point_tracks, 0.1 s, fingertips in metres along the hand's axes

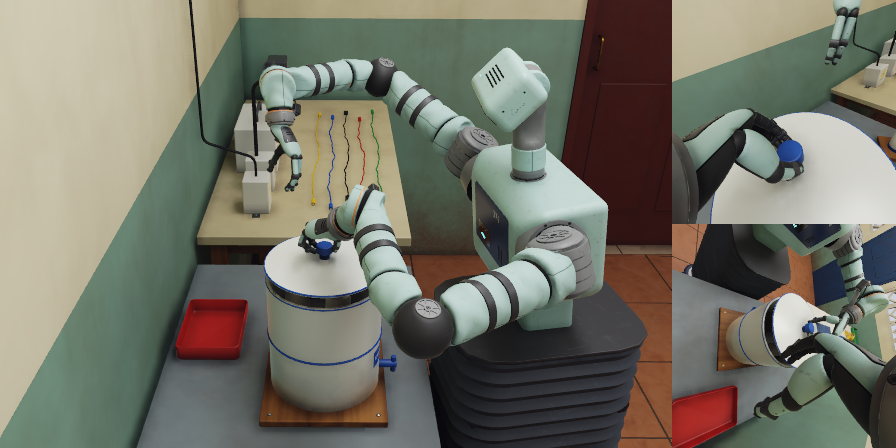R -124 -105 1597, -35 84 42, 60 55 -58, 69, tips 13 -2 105, 18 79 105, 4 80 105. L -25 46 1444, 10 53 84, 98 10 -18, 27, tips 12 -19 104, 17 -58 105, 3 -58 105. Base. Camera 1081, 0 -88 -47
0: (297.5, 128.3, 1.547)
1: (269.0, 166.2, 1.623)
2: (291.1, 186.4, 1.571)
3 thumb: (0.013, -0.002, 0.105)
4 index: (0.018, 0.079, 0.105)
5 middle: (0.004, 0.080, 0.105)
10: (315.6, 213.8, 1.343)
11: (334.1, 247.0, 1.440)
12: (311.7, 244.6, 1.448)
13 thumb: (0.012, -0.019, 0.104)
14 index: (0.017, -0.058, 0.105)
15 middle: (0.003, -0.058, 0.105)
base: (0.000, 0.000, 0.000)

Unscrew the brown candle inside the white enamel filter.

0: (301.8, 135.2, 1.528)
1: (272.3, 174.3, 1.601)
2: (299.9, 193.7, 1.559)
3 thumb: (0.013, -0.002, 0.104)
5 middle: (0.003, 0.080, 0.105)
10: (314.1, 217.1, 1.302)
11: (329.6, 250.6, 1.401)
12: (313.7, 248.9, 1.406)
13 thumb: (0.014, -0.034, 0.100)
14 index: (0.017, -0.046, 0.102)
15 middle: (0.004, -0.054, 0.103)
